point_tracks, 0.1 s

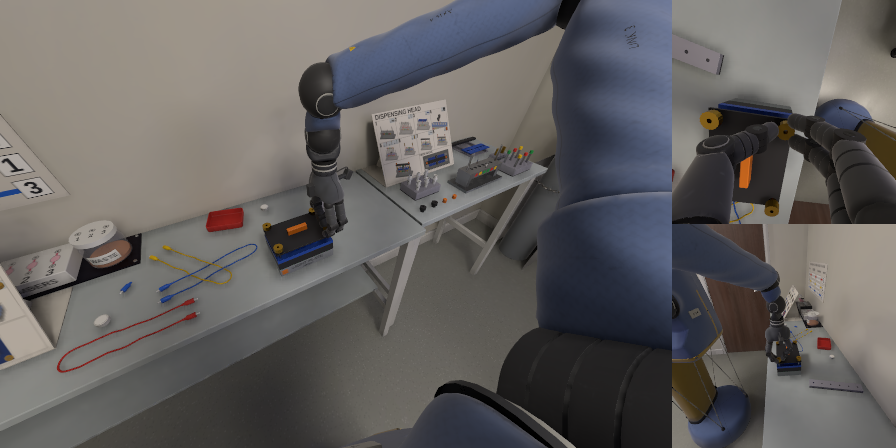R -26 5 703, 1 75 66, 57 54 -62, 12, tips 0 -19 176, 15 14 177, -15 17 178. Base. Camera 590, 0 -75 -66
0: (324.4, 189.5, 0.623)
1: (323.1, 221.6, 0.713)
2: (329.1, 227.6, 0.694)
3: (0.000, -0.019, 0.176)
4: (0.015, 0.014, 0.177)
5: (-0.015, 0.017, 0.178)
base: (0.000, 0.000, 0.000)

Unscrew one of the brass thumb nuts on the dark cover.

0: (323.7, 189.7, 0.622)
1: (322.2, 223.6, 0.706)
2: (328.1, 226.0, 0.698)
3: (0.000, -0.002, 0.170)
4: (0.015, 0.003, 0.173)
5: (-0.015, 0.004, 0.173)
